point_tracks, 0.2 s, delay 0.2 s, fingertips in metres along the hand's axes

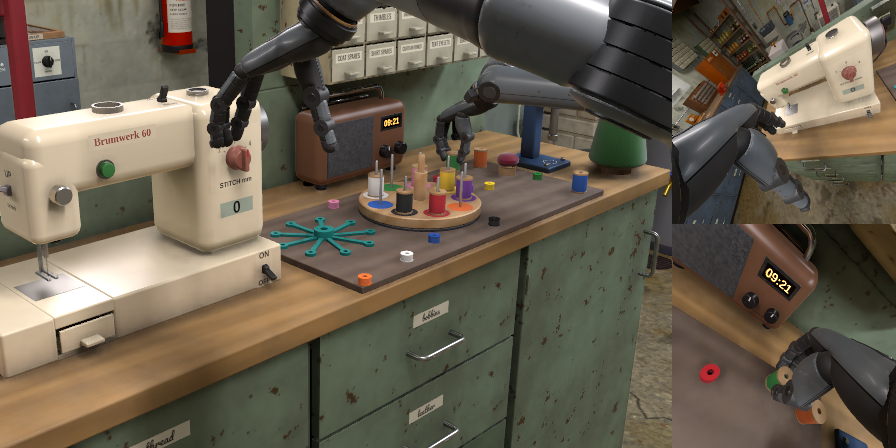R 248 -146 1868, 0 94 34, -65 -26 72, 21, tips 17 27 123, 25 65 124, 6 65 124, -13 40 64. L -64 -98 990, -1 94 34, 95 12 -29, 96, tips 17 13 122, 29 -106 123, 6 -107 125, -18 -107 121. Camera 538, 1 -94 -34
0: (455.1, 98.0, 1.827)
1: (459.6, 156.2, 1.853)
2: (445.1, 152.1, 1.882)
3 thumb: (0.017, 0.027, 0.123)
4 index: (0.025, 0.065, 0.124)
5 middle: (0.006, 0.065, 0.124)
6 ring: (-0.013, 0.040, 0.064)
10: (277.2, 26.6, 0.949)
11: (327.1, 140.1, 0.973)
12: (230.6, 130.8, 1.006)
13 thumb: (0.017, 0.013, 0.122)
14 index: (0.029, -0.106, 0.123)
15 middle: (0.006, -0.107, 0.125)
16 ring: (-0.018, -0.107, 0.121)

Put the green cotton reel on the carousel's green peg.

0: (451.2, 85.6, 1.801)
1: (453.0, 144.0, 1.832)
2: (443.7, 141.5, 1.851)
3 thumb: (0.018, 0.043, 0.119)
4 index: (0.024, 0.055, 0.123)
5 middle: (0.006, 0.058, 0.122)
6 ring: (-0.013, 0.040, 0.060)
